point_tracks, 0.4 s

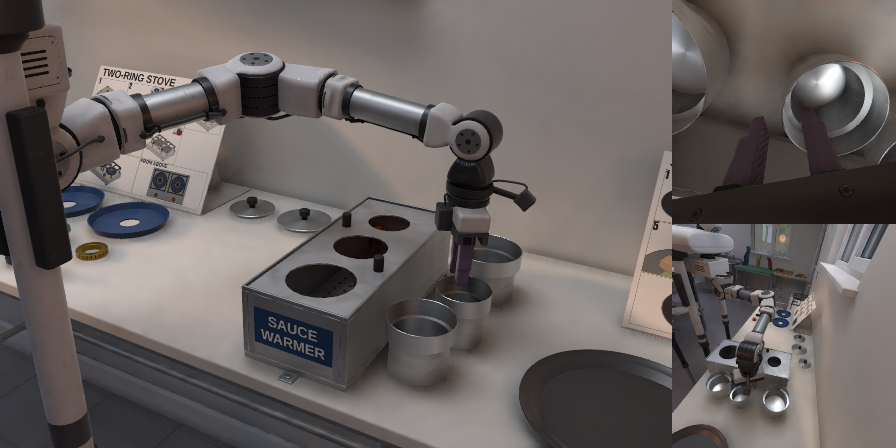R 196 76 1044, -3 91 41, 2 41 -91, 29. Base. Camera 1445, 2 -91 -41
0: (466.8, 200.7, 0.995)
1: (455.4, 263.4, 1.067)
2: (461.4, 278.2, 1.022)
base: (0.000, 0.000, 0.000)

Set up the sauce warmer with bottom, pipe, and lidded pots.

0: (465.3, 210.1, 1.001)
1: (455.1, 274.0, 1.066)
2: (459.2, 284.4, 1.035)
